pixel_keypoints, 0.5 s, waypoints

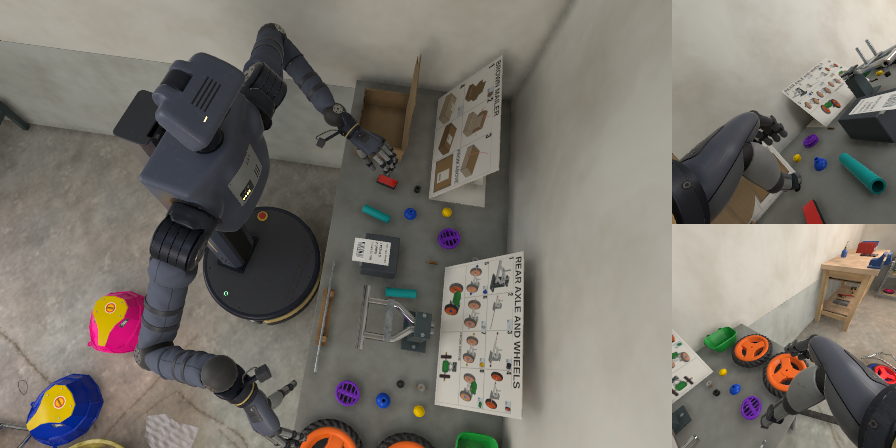R -91 431 1003, 61 17 78, 19 92 -35, 96, tips 15 -12 123, 21 106 124, 4 106 125, -13 107 122, -28 104 102. L 141 -174 1381, 48 67 56, -57 -25 78, 60, tips 15 -9 125, 21 -84 125, 4 -84 125, -12 -85 122, -28 -87 109. Base. Camera 1386, 0 -35 -94

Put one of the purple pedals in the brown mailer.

R421791501456738500464818500t500500500m500500500 L526373500534414503552420497t500500500i500500500m500499500r500500500 B500500681
